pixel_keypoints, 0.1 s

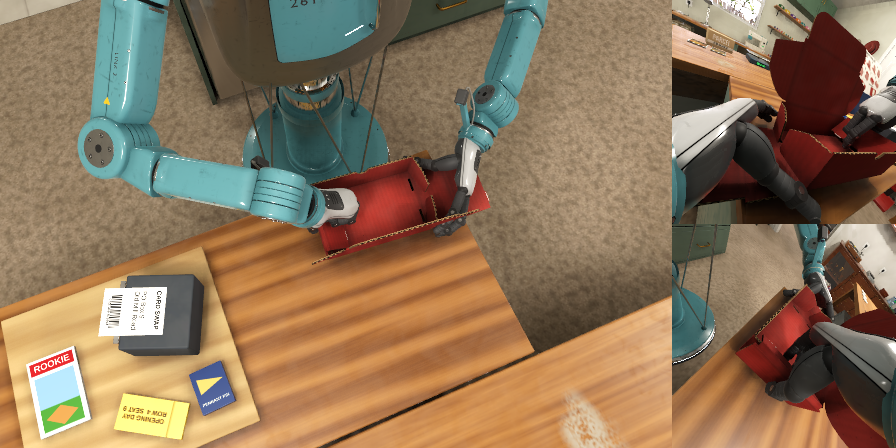R -12 0 958, -12 41 90, 93 -27 25, 21, tips 15 21 124, 15 70 125, 6 43 74. L 152 -50 995, -87 43 24, -33 -87 38, 96, tips 16 30 113, 21 -122 113, 4 -123 114. Base. Camera 930, -1 -37 -93

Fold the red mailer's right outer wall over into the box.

R500453504485502506499496501t500505499i500497500m500501500 L642414500t499500500i500500500m500500500 B500500500
